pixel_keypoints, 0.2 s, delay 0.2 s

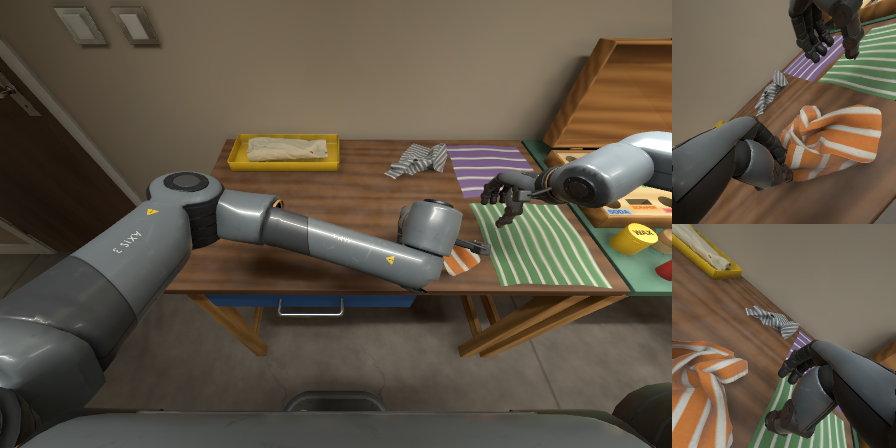R 363 -31 586, 1 61 79, -1 -79 61, 50, tips 17 14 124, 27 79 125, 6 80 124, -16 80 121. L 178 44 593, 1 61 79, -19 78 -60, 0, tips 15 -41 124, 24 -52 125, 6 -50 126, -13 -48 121. Base. Head 0 52. Camera 1415, 0 -62 -79

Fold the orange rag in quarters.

R687417500664498496650459503t500500500i501500500m500500500r500500500 L588476496574535494575520500t506470486i499518492m500512493r500500500 B500500500 E501500
